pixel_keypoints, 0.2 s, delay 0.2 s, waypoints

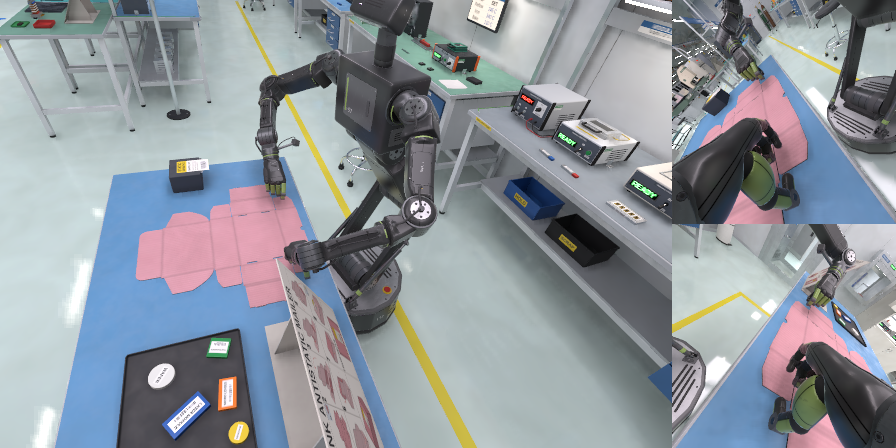R -212 -108 1338, -4 79 62, 32 60 -74, 25, tips 16 19 106, 17 75 107, 6 43 74, -10 40 66, -22 39 60. L -102 132 1088, -11 68 73, 32 72 -62, 25, tips 16 -19 106, 17 -75 108, 6 -44 74, -10 -40 66, -22 -39 60. Base. Camera 855, 8 -73 -67

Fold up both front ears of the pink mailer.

R442419506443456503445463509t501500500i500500500m500501500r500500500l500500499 L468529507468572509464559504t501500500i500500500m500500499r500500499l500500499 B500500500
